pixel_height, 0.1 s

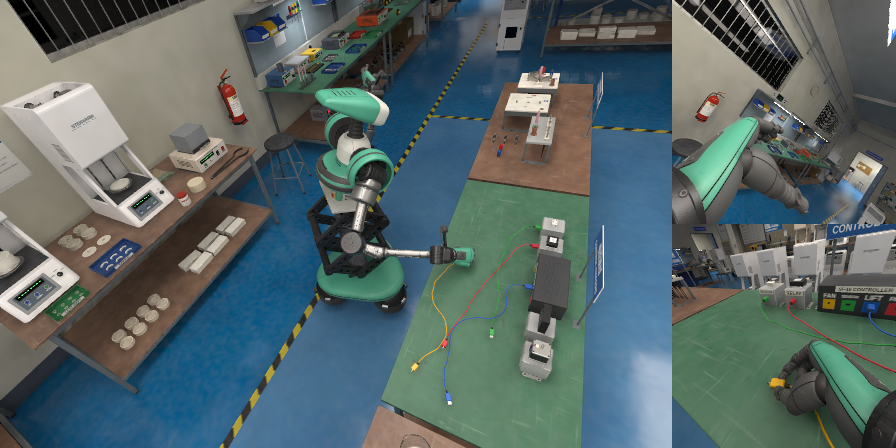R 351 1154 954, 20 72 66, 96 0 -28, 0, tips 15 36 123, 16 59 124, 6 43 65, -10 41 58, -21 41 53. L 99 705 1945, 49 7 87, 79 39 -47, 96, tips 15 12 123, 21 -106 124, 4 -106 125, -13 -107 122, -28 -104 102. Base. Camera 1170, -12 68 72, 98 18 0

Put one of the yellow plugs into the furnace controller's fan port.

R463249025501510500499t507537479i507463477m500500498r500500499l500501499 L375070465 B500500500
